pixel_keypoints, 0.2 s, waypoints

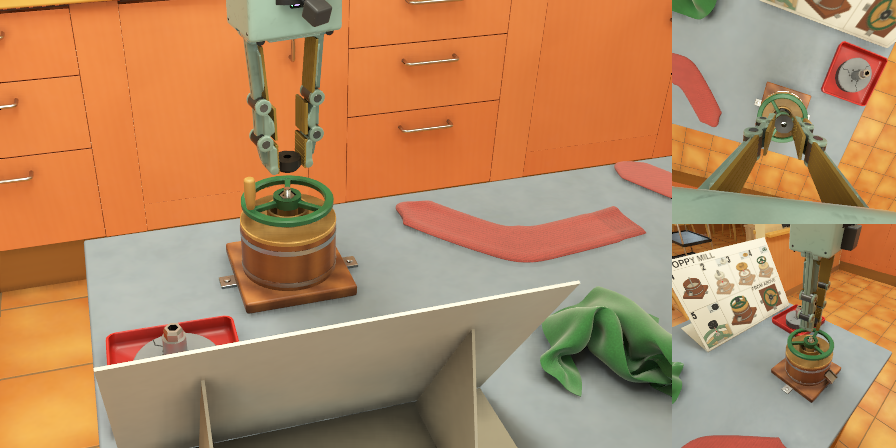R -64 -97 1095, -1 85 52, -90 22 -38, 34. Camera 706, 1 -85 -53

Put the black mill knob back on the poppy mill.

R449274513465396512436407515
